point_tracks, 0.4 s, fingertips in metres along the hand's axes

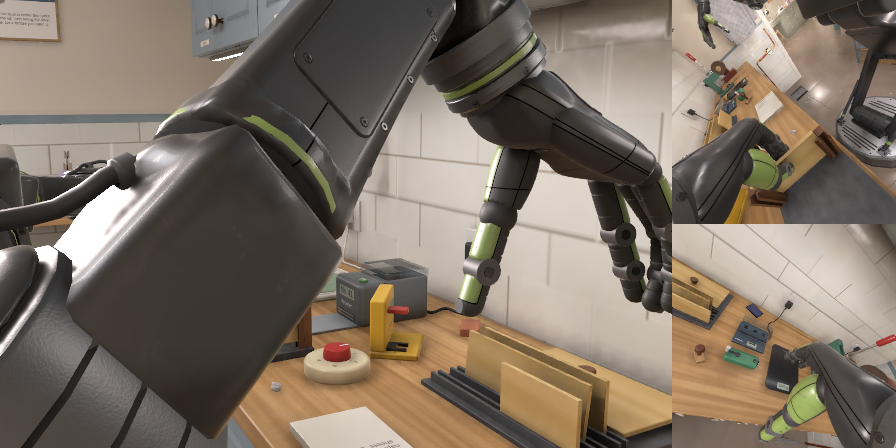R 140 42 413, 0 99 17, 98 -4 20, 96, tips 15 -12 123, 21 106 124, 4 106 125, -13 107 122, -28 104 102. L -116 135 1066, 0 100 9, -28 -8 96, 0, tips 15 -39 124, 21 -54 126, 4 -53 125, -13 -50 123, -27 -49 108. Base. Camera 406, -1 -99 -17
0: (569.6, 95.9, 0.393)
1: (472.0, 296.1, 0.401)
2: (640.5, 285.5, 0.424)
3 thumb: (0.015, -0.012, 0.123)
4 index: (0.021, 0.106, 0.124)
5 middle: (0.004, 0.106, 0.125)
6 ring: (-0.013, 0.107, 0.122)
7 little: (-0.028, 0.104, 0.102)
10: (262.5, 232.7, 1.056)
11: (262.5, 305.1, 1.076)
12: (264.6, 307.6, 1.057)
13 thumb: (0.015, -0.039, 0.124)
14 index: (0.021, -0.054, 0.126)
15 middle: (0.004, -0.053, 0.125)
16 ring: (-0.013, -0.050, 0.123)
17 little: (-0.027, -0.049, 0.108)
base: (0.000, 0.000, 0.000)

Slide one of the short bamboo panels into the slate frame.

0: (569.8, 96.1, 0.393)
1: (472.2, 296.3, 0.401)
2: (640.6, 285.8, 0.424)
10: (262.7, 239.2, 1.057)
11: (262.6, 311.3, 1.077)
12: (264.7, 314.0, 1.058)
13 thumb: (0.014, -0.069, 0.109)
14 index: (0.019, -0.031, 0.114)
15 middle: (0.005, -0.047, 0.122)
16 ring: (-0.012, -0.044, 0.120)
17 little: (-0.027, -0.048, 0.108)
